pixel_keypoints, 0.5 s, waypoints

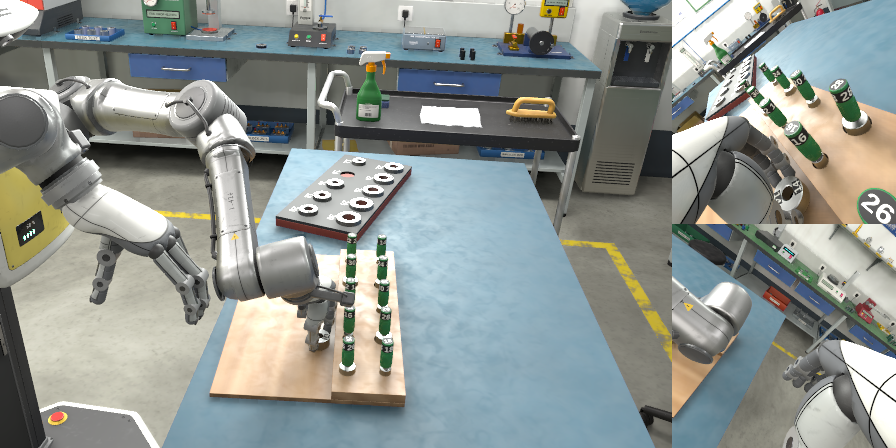R -222 86 761, -4 89 46, 99 10 -12, 104, tips 9 -10 133, 25 112 135, 7 113 135, -11 113 131. L -30 188 1087, -3 87 50, -23 48 -85, 31, tips 15 -26 134, 26 -74 135, 6 -74 135, -11 -43 67. Base. Camera 694, 3 -89 -46

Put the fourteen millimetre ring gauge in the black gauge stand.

R303471501 L484540498481638504485619493t501489497i499505499m500504499r500499494 B499500500
